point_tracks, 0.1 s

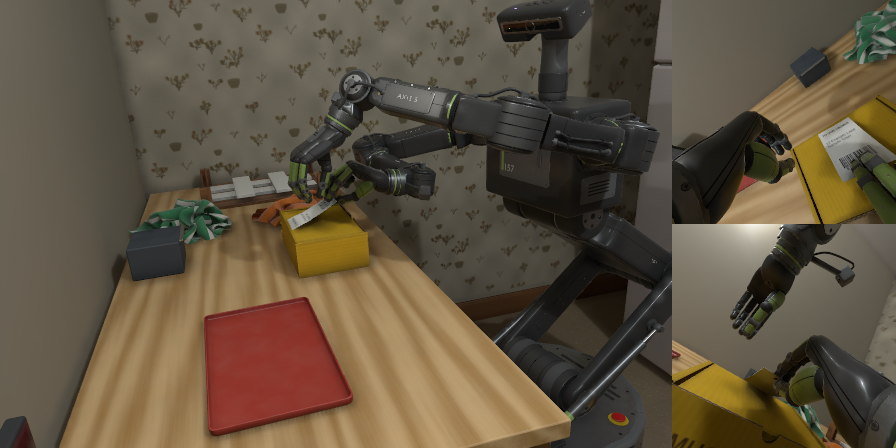R -12 -59 1156, -81 58 -3, -52 -76 -39, 0, tips 15 37 124, 22 48 124, 6 48 124, -10 43 56, -22 42 51. L -47 -62 1051, 6 93 36, 97 -14 21, 11, tips 15 -34 124, 21 -60 125, 4 -60 125, -13 -61 122, -28 -63 110. Base. Camera 456, -8 -94 -33
0: (373.3, 165.2, 1.160)
1: (331.8, 199.9, 1.160)
2: (327.0, 192.9, 1.152)
3: (0.015, 0.037, 0.124)
4: (0.022, 0.048, 0.124)
5: (0.006, 0.048, 0.124)
6: (-0.010, 0.043, 0.056)
7: (-0.022, 0.042, 0.051)
10: (307.0, 133.2, 1.008)
11: (319.4, 191.3, 1.054)
12: (304.2, 193.3, 1.048)
13: (0.015, -0.034, 0.124)
14: (0.021, -0.060, 0.125)
15: (0.004, -0.060, 0.125)
16: (-0.013, -0.061, 0.122)
17: (-0.028, -0.063, 0.110)
base: (0.000, 0.000, 0.000)

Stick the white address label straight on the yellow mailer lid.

0: (376.6, 170.5, 1.166)
1: (335.4, 205.0, 1.166)
2: (330.7, 198.1, 1.158)
3: (0.015, 0.047, 0.120)
4: (0.021, 0.043, 0.122)
5: (0.005, 0.043, 0.122)
6: (-0.010, 0.044, 0.055)
10: (294.1, 139.9, 1.050)
11: (310.1, 194.3, 1.098)
12: (295.5, 197.3, 1.092)
13: (0.015, -0.033, 0.124)
